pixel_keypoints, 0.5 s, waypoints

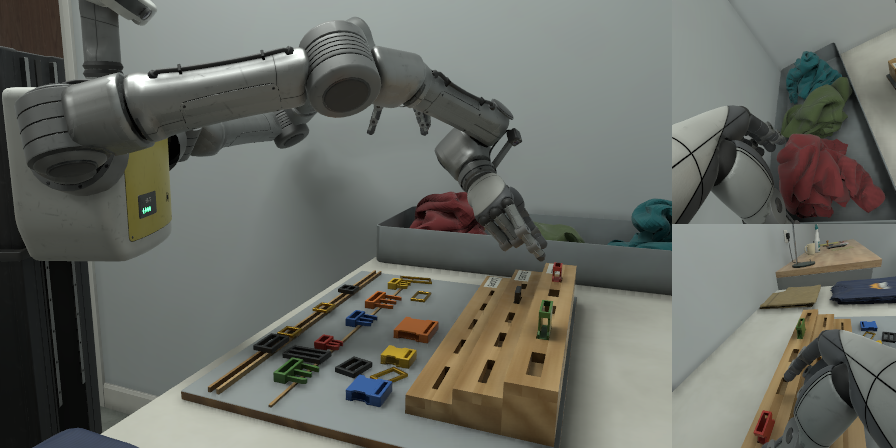R 321 34 878, 63 77 -14, -41 18 -89, 50, tips 11 5 134, 16 95 135, 7 47 80, -11 43 71. L 142 -219 1291, 0 98 19, -100 -1 3, 104, tips 9 10 133, 25 -112 135, 6 -113 135, -11 -113 131. Base. Camera 329, 0 -98 -19

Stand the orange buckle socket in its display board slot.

R651415413658517473685529473t500500500i500500500m500500499r500500500 L561278499533358499587358499 B500500500
